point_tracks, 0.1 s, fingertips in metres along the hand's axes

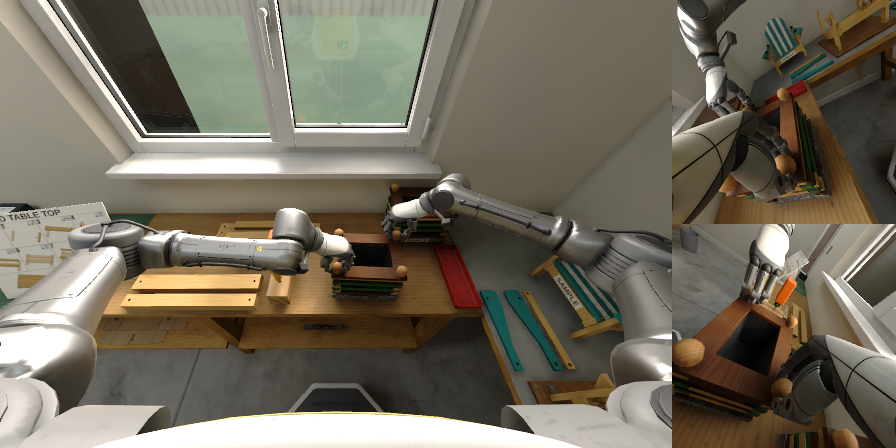R 208 37 760, 2 66 75, -97 -17 18, 24, tips 16 32 134, 25 71 135, 7 73 135, -11 68 132. L 3 134 676, -2 66 75, -96 19 -19, 23, tips 15 -31 134, 24 -70 135, 6 -72 135, -12 -67 131. Base. Head 0 49. Camera 787, 0 -66 -75
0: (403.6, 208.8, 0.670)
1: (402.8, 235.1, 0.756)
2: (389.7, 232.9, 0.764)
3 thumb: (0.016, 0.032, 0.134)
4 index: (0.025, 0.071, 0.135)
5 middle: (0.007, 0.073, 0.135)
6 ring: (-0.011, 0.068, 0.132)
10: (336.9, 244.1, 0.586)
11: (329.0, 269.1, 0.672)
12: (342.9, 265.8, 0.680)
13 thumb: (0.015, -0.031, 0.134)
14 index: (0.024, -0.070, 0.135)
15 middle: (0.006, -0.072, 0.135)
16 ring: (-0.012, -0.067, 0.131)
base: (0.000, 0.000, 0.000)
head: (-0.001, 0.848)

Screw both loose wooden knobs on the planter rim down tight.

0: (404.1, 208.9, 0.670)
1: (399.7, 236.1, 0.754)
2: (392.2, 231.8, 0.766)
3 thumb: (0.017, 0.047, 0.130)
4 index: (0.024, 0.062, 0.133)
5 middle: (0.007, 0.067, 0.133)
6 ring: (-0.011, 0.067, 0.132)
10: (336.3, 242.7, 0.587)
11: (331.3, 265.5, 0.679)
12: (340.4, 267.0, 0.676)
13 thumb: (0.016, -0.047, 0.130)
14 index: (0.024, -0.062, 0.133)
15 middle: (0.006, -0.065, 0.133)
16 ring: (-0.012, -0.066, 0.131)
head: (-0.004, 0.848)
